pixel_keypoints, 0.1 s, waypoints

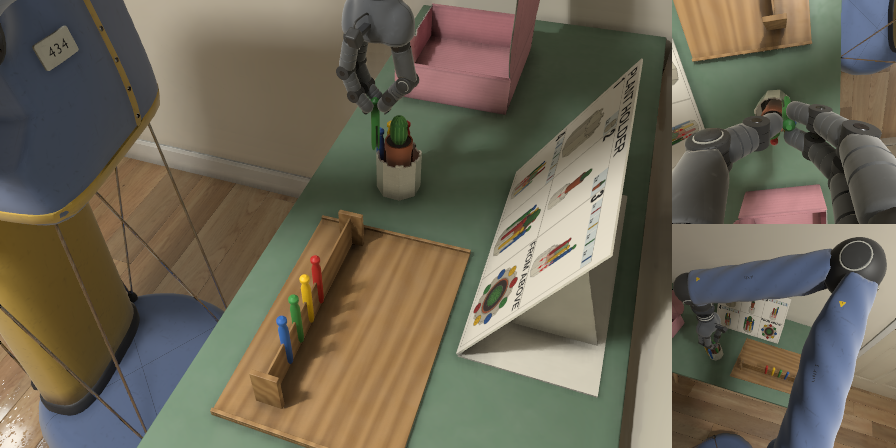R 66 -198 1053, 4 72 70, -84 -35 41, 1, tips 0 -12 176, 15 12 178, -15 11 178. Camera 806, -5 -71 -70

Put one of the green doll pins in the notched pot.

R541210505546316506537311504t500502499i500499500m500498499
